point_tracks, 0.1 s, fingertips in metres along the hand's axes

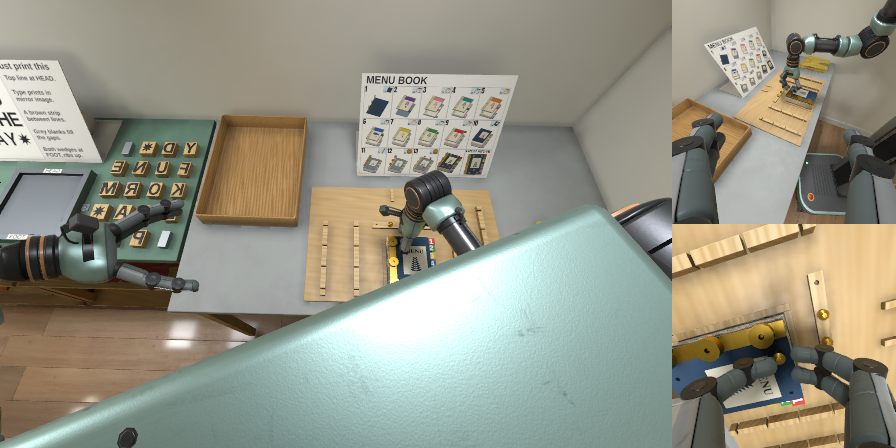R 184 37 818, 0 44 90, 24 -87 42, 13, tips 0 -16 129, 12 15 131, -12 15 131. L -256 34 497, 80 -7 59, 37 83 -41, 126, tips 0 75 145, 12 -74 147, -12 -74 147. Base. Camera 816, 0 -44 -90
0: (413.2, 216.3, 0.710)
1: (402.1, 242.0, 0.811)
2: (403.9, 231.1, 0.825)
3 thumb: (0.000, -0.016, 0.129)
4 index: (0.012, 0.015, 0.131)
5 middle: (-0.012, 0.015, 0.131)
10: (85.5, 252.6, 0.426)
11: (187.2, 284.1, 0.467)
12: (172.9, 207.4, 0.527)
13 thumb: (0.000, 0.075, 0.145)
14 index: (0.012, -0.074, 0.147)
15 middle: (-0.012, -0.074, 0.147)
base: (0.000, 0.000, 0.000)

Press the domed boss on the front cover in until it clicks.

0: (413.1, 214.1, 0.717)
1: (402.1, 239.8, 0.818)
2: (403.8, 229.2, 0.832)
10: (85.6, 252.4, 0.426)
11: (187.2, 283.8, 0.467)
12: (173.0, 207.2, 0.527)
